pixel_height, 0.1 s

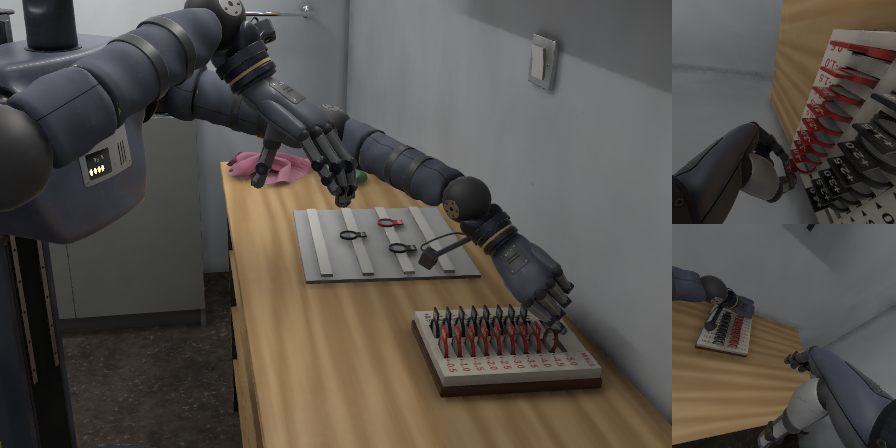R -34 313 852, 0 100 0, 95 0 -32, 96, tips 15 -12 123, 21 106 124, 4 106 125, -13 107 122, -28 104 102. L 339 551 942, 67 74 6, -11 2 99, 9, tips 15 -30 124, 15 -64 125, 7 -44 67, -10 -42 60, -21 -40 54. Base. Camera 627, 1 39 92, 100 -3 0

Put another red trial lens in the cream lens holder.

R301184314 L548323072500500500501t500501500i500499500m500500499r500500500l501500500 B500500500
